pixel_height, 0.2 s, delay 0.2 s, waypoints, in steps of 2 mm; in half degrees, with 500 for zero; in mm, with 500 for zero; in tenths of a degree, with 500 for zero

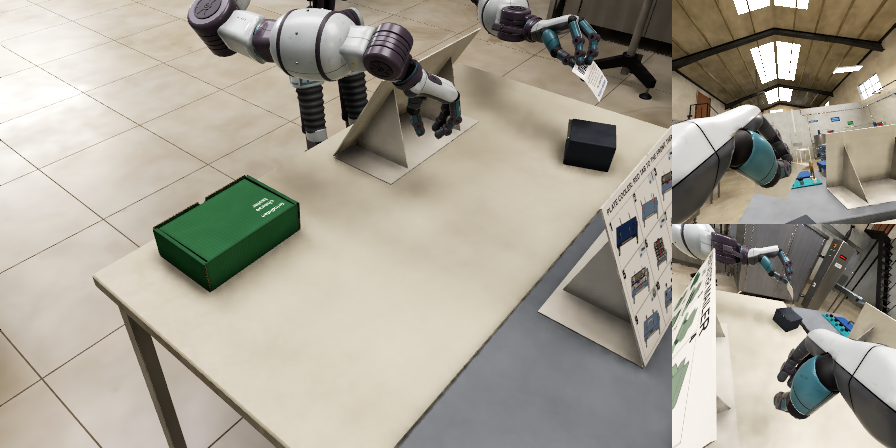R 210 653 1145, 0 99 17, 99 -3 16, 18, tips 21 38 153, 30 77 155, 6 77 155. L 596 581 1343, 27 49 -83, -55 78 29, 0, tips 21 -51 152, 30 -64 154, 6 -74 153. Base. Camera 1618, 0 63 77, 100 0 0

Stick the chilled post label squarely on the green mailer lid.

R429127481500500500499t500500499i500500500m500500500 L554031553494506509500t504482493i499515494m500504498 B500500500
